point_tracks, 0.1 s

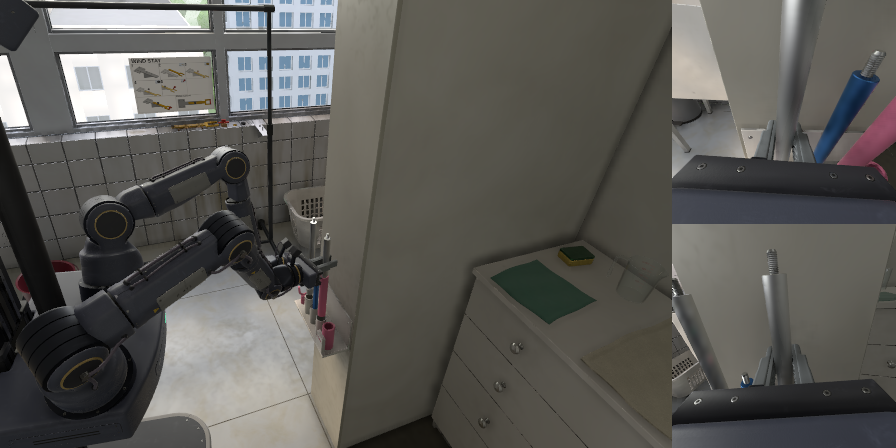R -17 112 1326, 77 -22 60, 62 46 -63, 19. L -68 162 1467, 84 20 51, 34 54 -77, 19. Base. Camera 1715, 7 -83 -55
0: (296.6, 271.6, 1.254)
1: (325.4, 256.9, 1.338)
2: (333.4, 263.5, 1.314)
10: (282.2, 266.3, 1.407)
11: (316.5, 275.3, 1.452)
12: (312.9, 268.0, 1.482)
base: (0.000, 0.000, 0.000)

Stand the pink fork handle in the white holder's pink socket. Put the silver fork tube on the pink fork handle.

0: (296.7, 263.3, 1.238)
1: (326.9, 249.6, 1.319)
2: (332.9, 254.6, 1.301)
10: (282.5, 258.9, 1.390)
11: (316.8, 267.5, 1.438)
12: (313.9, 261.6, 1.463)
